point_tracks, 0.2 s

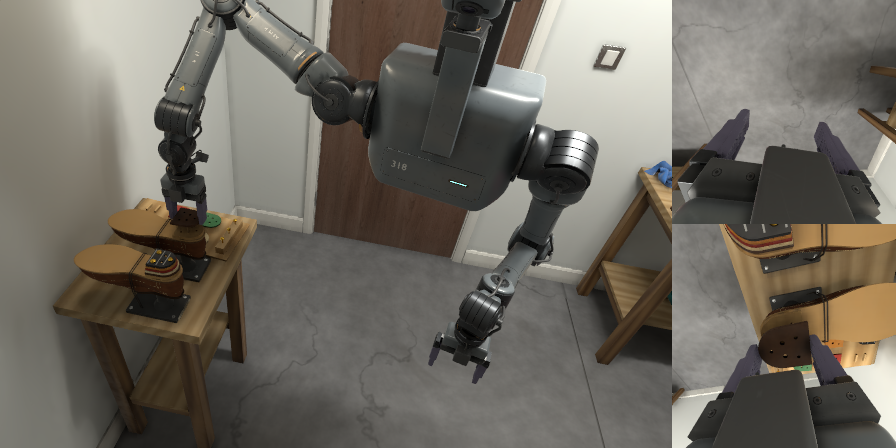R -388 -23 1215, -9 75 65, -98 -19 8, 70. L 277 336 1087, -9 75 65, -92 -32 24, 94. Base. Camera 1014, 9 -75 -65
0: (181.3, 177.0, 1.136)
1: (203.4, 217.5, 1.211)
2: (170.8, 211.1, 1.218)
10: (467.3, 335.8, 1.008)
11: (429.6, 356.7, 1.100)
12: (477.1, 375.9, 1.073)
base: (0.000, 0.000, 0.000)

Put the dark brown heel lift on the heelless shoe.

0: (181.0, 177.7, 1.134)
1: (201.4, 217.9, 1.209)
2: (172.3, 212.4, 1.215)
10: (467.2, 335.7, 1.008)
11: (429.6, 356.6, 1.100)
12: (477.1, 375.8, 1.073)
